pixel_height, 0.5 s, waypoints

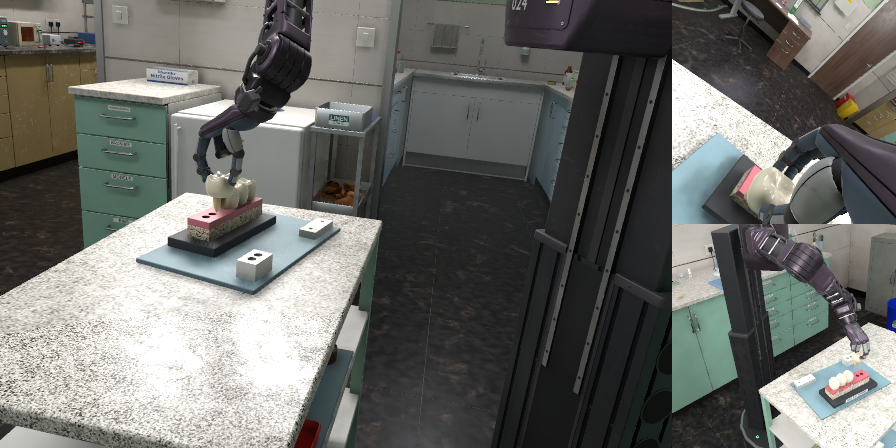R -161 228 846, 1 100 0, -92 1 40, 30, tips 13 17 104, 20 59 105, 5 60 105, -8 34 48, -18 35 43. Base. Camera 360, 3 32 95, 100 -8 0

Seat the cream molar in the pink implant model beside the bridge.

R209176123501499501485t502521494i499489497m500489497r500501499l500499500 B500500500
